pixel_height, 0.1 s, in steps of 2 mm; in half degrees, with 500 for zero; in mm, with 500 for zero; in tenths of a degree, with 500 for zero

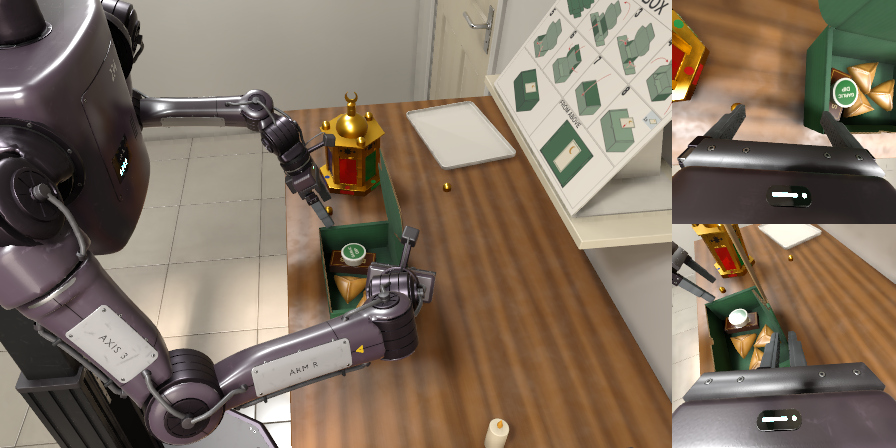R 102 778 720, 19 60 78, 97 1 -25, 12. L -52 857 1001, 44 89 -13, 7 -18 -98, 110. Base. Camera 1796, -2 67 74, 100 4 0

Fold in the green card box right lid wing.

R405271509500500500498 L325209467503500501501
